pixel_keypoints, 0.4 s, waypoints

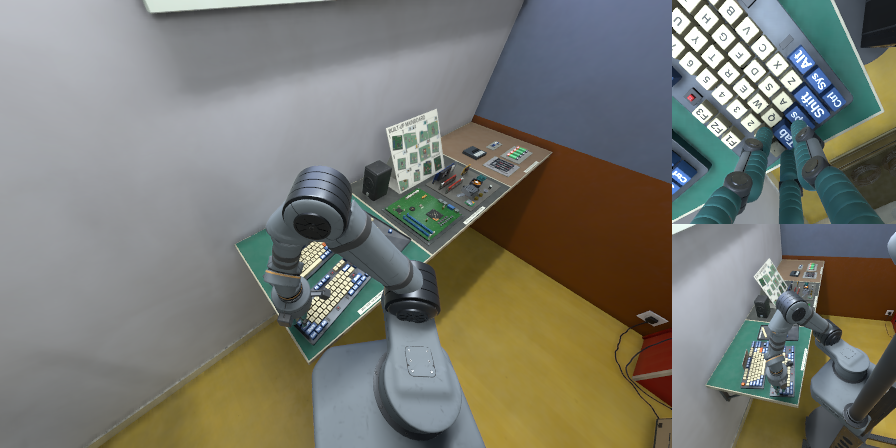R -115 304 729, 0 67 74, 77 48 -43, 23. Base. Camera 790, 0 -67 -74

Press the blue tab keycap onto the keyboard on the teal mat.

R458618503460636500467646506 B500500500
